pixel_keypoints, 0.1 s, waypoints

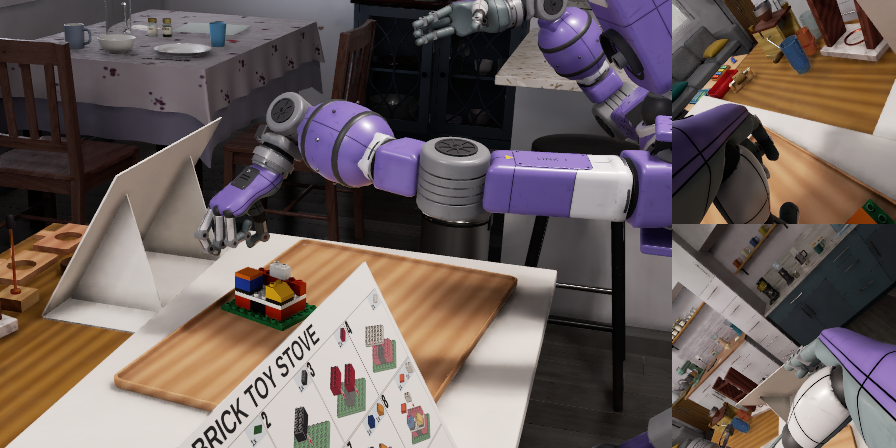R 200 -357 1817, -54 45 -71, -82 -9 56, 96, tips 15 -12 123, 21 106 124, 4 106 125, -13 107 122. L -155 44 1533, -2 94 34, 77 -20 60, 30, tips 15 -16 107, 16 -78 107, 6 -44 74, -10 -40 66. Base. Camera 680, 3 -94 -33

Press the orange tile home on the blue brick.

R638175500638205500581206500 L387416470404528470371536472t500500500i500499500m500500500r500500499 B500500500
